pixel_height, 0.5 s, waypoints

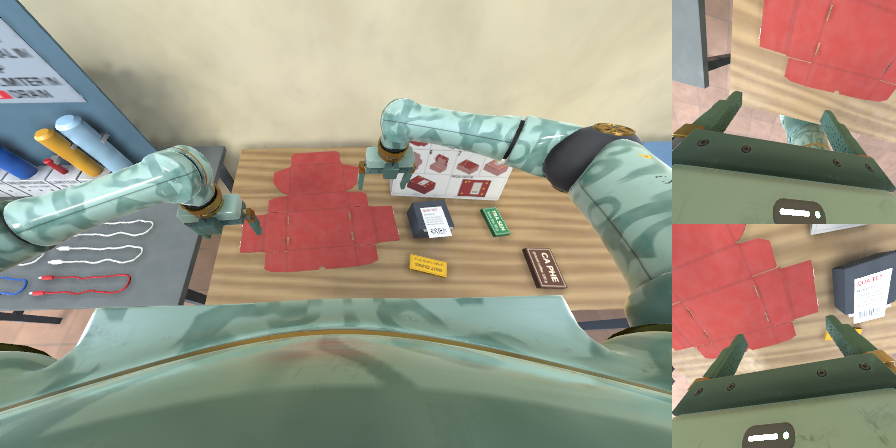R 130 510 397, 0 100 0, 100 0 3, 110. L -248 483 236, 0 100 0, 100 0 8, 110. Base. Camera 742, 0 88 47, 100 0 0

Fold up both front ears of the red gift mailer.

R381183232500500500500 L250250131
